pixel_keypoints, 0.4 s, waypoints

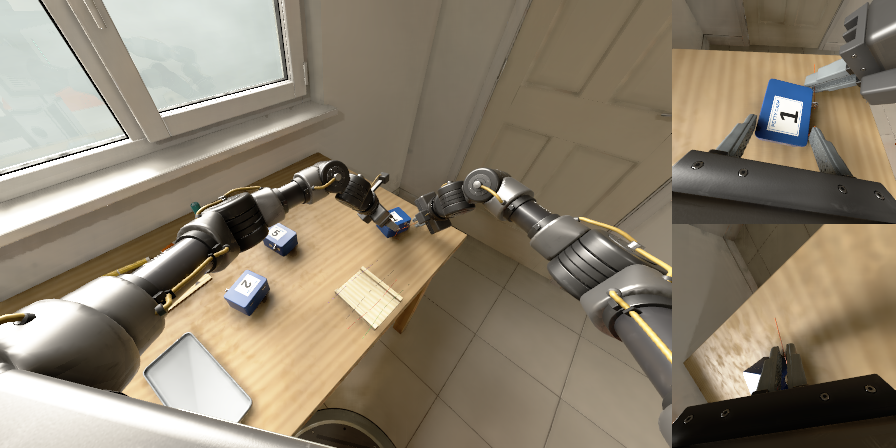R 268 -7 801, -13 25 96, 39 90 -19, 9. L 162 -16 779, 57 31 76, 47 63 -62, 74. Base. Camera 604, 0 -70 -72

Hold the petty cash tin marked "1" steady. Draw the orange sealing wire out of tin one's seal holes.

R599478499579491498581499500 L532470500557503506542480495 B500500500
